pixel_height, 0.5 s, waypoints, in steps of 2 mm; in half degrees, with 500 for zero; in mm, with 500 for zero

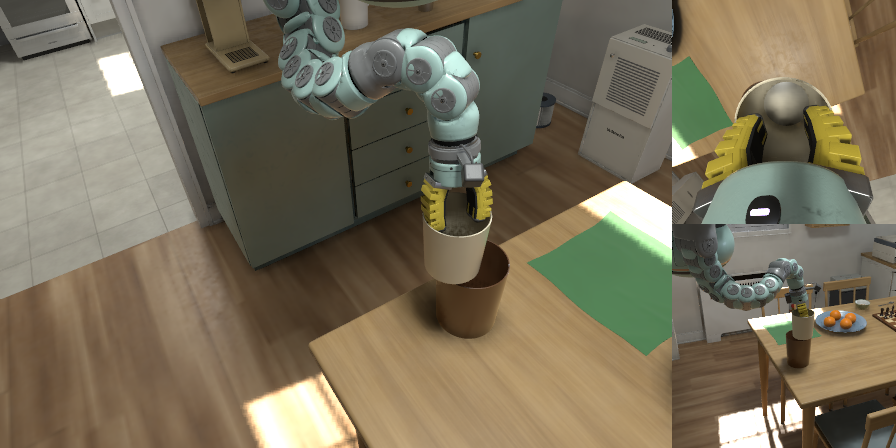R 131 497 537, 6 97 -23, -97 0 -24, 43. Camera 1522, -7 68 73, 100 10 0

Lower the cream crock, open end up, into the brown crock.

R479203513500492500514
